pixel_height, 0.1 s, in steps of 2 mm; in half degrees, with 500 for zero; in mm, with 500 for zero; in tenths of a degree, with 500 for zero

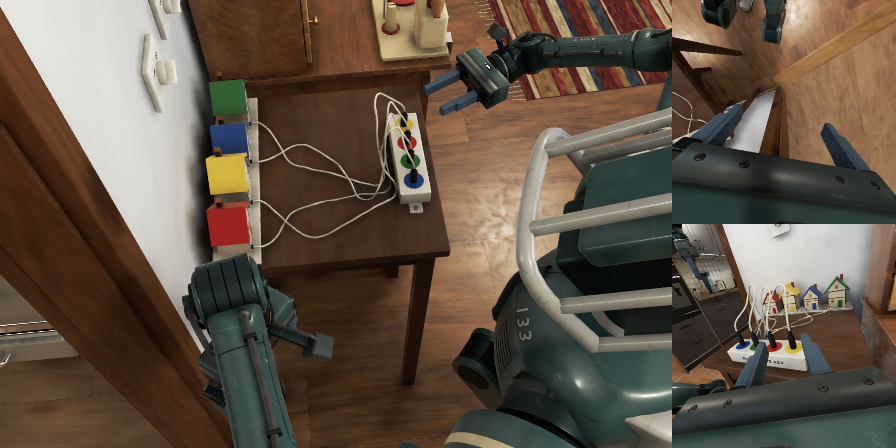R 150 931 860, -88 6 -46, -46 -1 89, 46. L -124 764 279, 0 100 0, -52 0 -85, 110. Base. Camera 1769, -4 84 53, 100 4 0

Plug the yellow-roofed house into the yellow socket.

R454088430500500501518 L259368503 B500500500
